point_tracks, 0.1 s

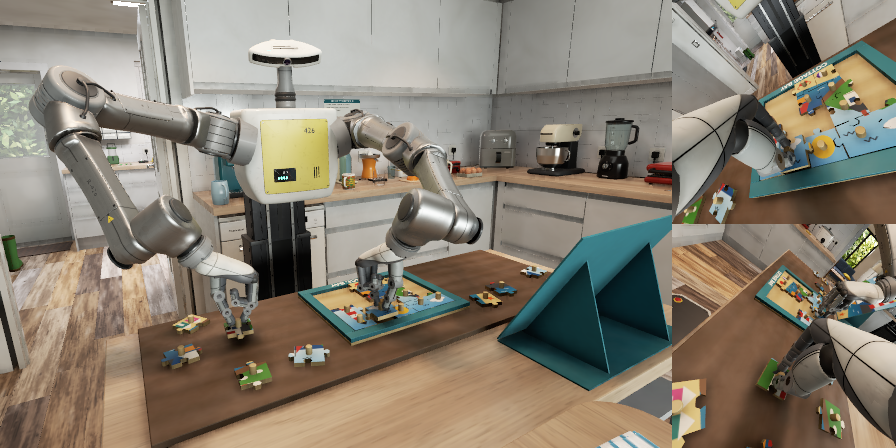R -191 181 776, 2 97 23, 92 -11 38, 0, tips 16 38 135, 17 61 135, 7 47 73, -10 45 65. L 93 159 818, 2 97 25, 67 17 -72, 1, tips 17 -38 134, 17 -62 135, 7 -48 73, -11 -45 65. Base. Camera 412, -3 -97 -24
0: (231.7, 257.3, 0.748)
1: (231.7, 316.9, 0.772)
2: (242.1, 314.8, 0.780)
3: (0.016, 0.038, 0.135)
4: (0.017, 0.061, 0.135)
5: (0.007, 0.047, 0.073)
6: (-0.010, 0.045, 0.065)
10: (380.6, 244.7, 0.788)
11: (383.9, 302.1, 0.810)
12: (376.3, 299.0, 0.825)
13: (0.017, -0.038, 0.134)
14: (0.017, -0.062, 0.135)
15: (0.007, -0.048, 0.073)
16: (-0.011, -0.045, 0.065)
base: (0.000, 0.000, 0.000)

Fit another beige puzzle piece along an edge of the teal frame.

0: (231.8, 257.2, 0.748)
1: (231.8, 316.8, 0.772)
2: (242.1, 314.8, 0.780)
3: (0.018, 0.044, 0.133)
4: (0.018, 0.056, 0.134)
5: (0.007, 0.047, 0.074)
6: (-0.010, 0.044, 0.066)
10: (381.3, 246.5, 0.787)
11: (383.7, 303.7, 0.811)
12: (376.4, 300.5, 0.825)
13: (0.017, -0.043, 0.132)
14: (0.018, -0.057, 0.134)
16: (-0.011, -0.045, 0.064)
